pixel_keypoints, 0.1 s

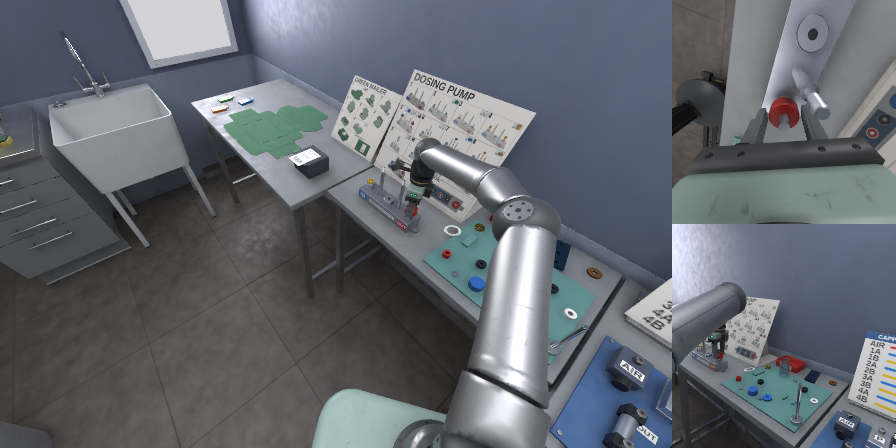R 260 -53 930, 0 67 74, 46 -65 60, 48. Base. Camera 728, 0 -67 -74

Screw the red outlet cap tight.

R582434500574486498574466502 B500500500
